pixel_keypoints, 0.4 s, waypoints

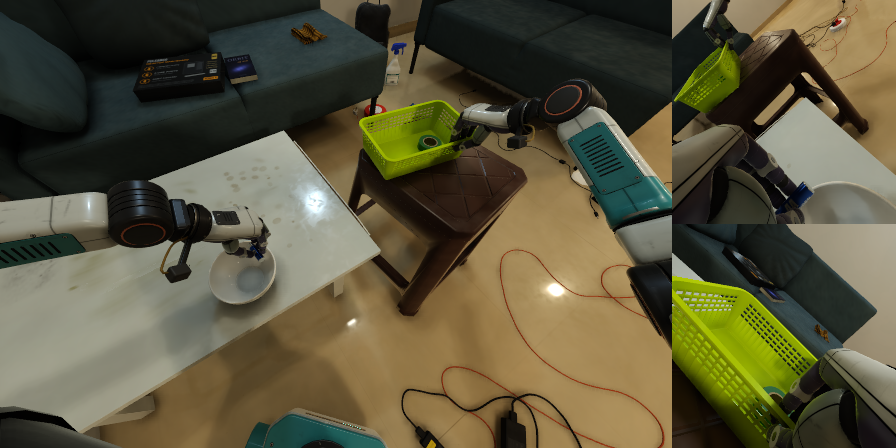R 299 -196 614, -14 38 91, -57 -78 24, 0, tips 15 42 122, 21 56 121, 5 52 123, -12 49 120, -28 51 106. L -172 57 528, 0 54 84, -86 43 -27, 9, tips 15 -35 122, 21 -61 122, 4 -58 123, -13 -55 119, -28 -57 107. Camera 593, 0 -55 -84

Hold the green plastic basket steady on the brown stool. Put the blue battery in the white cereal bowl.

R653322499621385499616377499t501512495i499495499m500494497r500499499l500500500 L379525507397570507406563503t498484494i500509497m501507497r500501499l500499500
